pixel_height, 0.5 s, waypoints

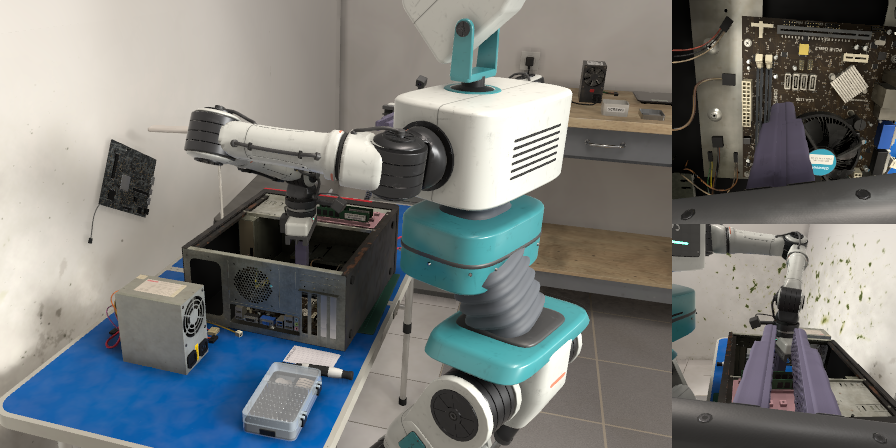R 125 385 1601, -50 0 -87, -87 0 50, 16. L -67 671 1309, 0 100 0, -13 0 -99, 0. Base. Camera 739, 0 38 93, 100 -1 0

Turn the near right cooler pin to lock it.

R383125353 L300277079500499500501 B500500500
